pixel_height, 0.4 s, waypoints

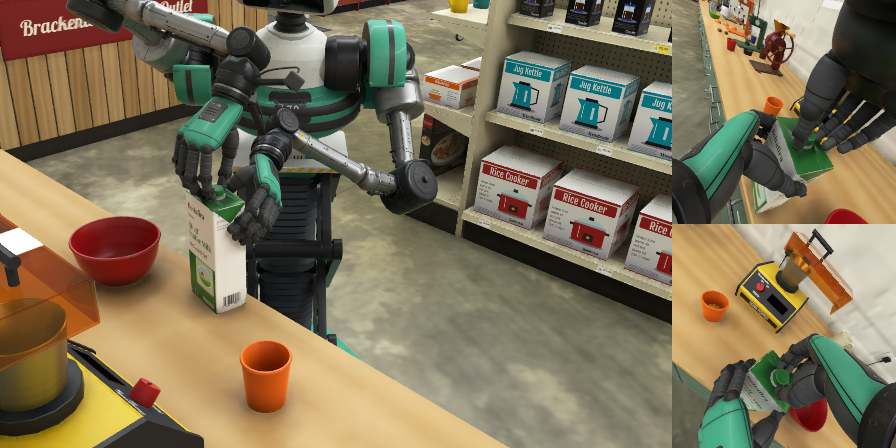R -166 464 956, -1 100 0, -53 0 -85, 22, tips 9 27 125, 21 64 126, 4 64 126, -13 64 122, -28 66 109. L -158 517 960, -68 50 -54, -62 1 79, 82, tips 16 6 124, 21 -91 126, 5 -91 125, -12 -92 122, -28 -87 109. Camera 670, 2 48 88, 100 -5 0

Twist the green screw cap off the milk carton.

R214188204500500500516t506495500i499512500m500510500r500508500l500507500 L221219149502500501485t502456500i499526499m500518498r500507500l501500501
